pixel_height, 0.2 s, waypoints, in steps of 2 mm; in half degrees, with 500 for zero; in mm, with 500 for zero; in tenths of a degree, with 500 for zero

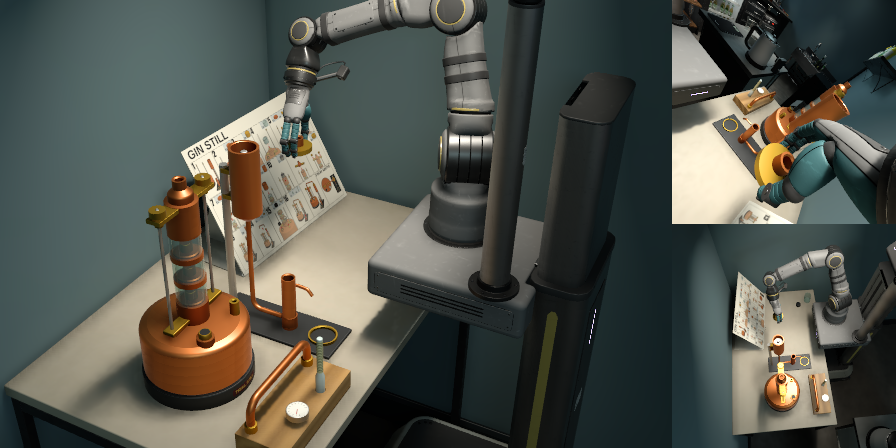R -76 783 1564, 2 100 1, -34 1 -94, 53, tips 13 6 105, 17 71 106, 3 71 105. Base. Camera 1841, 0 53 85, 100 0 0

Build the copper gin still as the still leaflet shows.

R271125554499498500485t500512500i500493500m500496500 B500500500
